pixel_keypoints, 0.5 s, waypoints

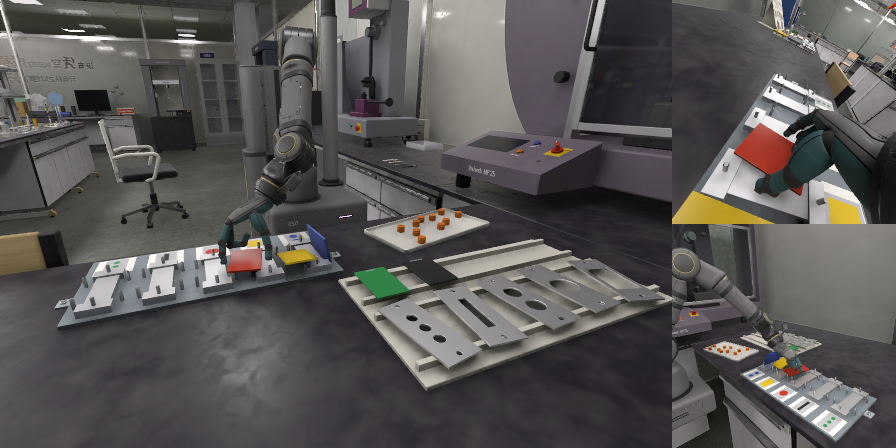R -166 60 641, 8 100 1, -98 8 -16, 46, tips 13 -1 104, 13 79 105, 5 36 62. Base. Camera 1112, -1 -94 -35

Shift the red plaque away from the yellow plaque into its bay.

R404451500422546497398549503t500509500i500487500m500500499 B500500500
